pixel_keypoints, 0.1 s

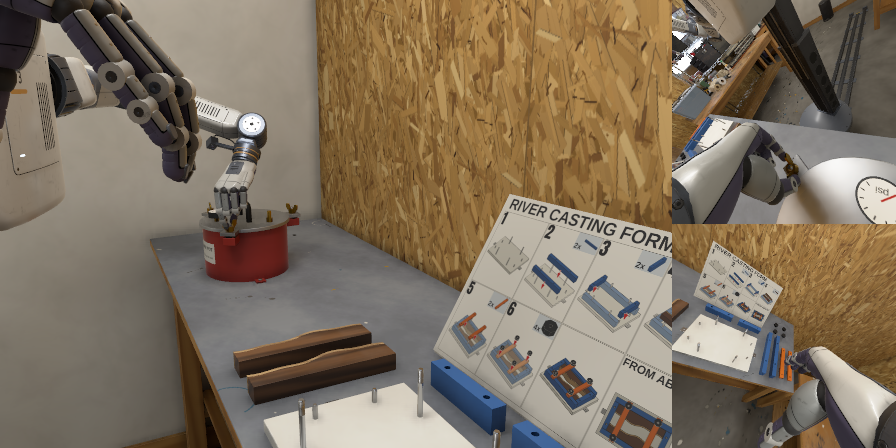R -153 -38 326, 2 97 24, 99 -5 11, 96, tips 15 -12 123, 21 106 124, 4 106 125, -13 107 122, -28 104 102. L -243 -7 1261, 2 97 24, 32 -23 92, 13, tips 19 -27 125, 15 -67 125, 7 -43 74, -10 -40 66, -22 -39 59. Camera 450, -2 -97 -24

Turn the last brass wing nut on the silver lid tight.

R213106499143408499342398499 L390417500397493493390495506t496490498i501509498m500500498r500500498l501500499
